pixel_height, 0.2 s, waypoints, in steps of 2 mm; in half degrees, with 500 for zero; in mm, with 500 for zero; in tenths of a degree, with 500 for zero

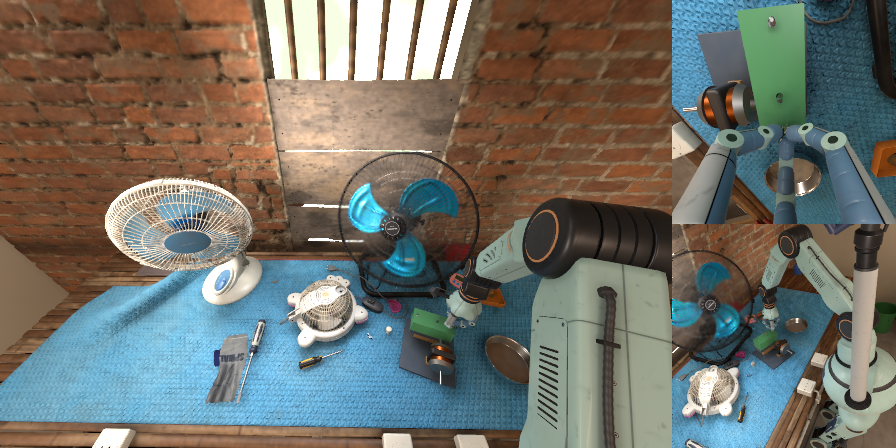R 388 711 394, 0 100 0, 83 0 56, 5, tips 0 -11 145, 8 7 145, -7 8 145. Base. Camera 1569, 0 60 80, 100 0 0

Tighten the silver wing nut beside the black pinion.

R452322429500466500521t500490502i513505501m487504501
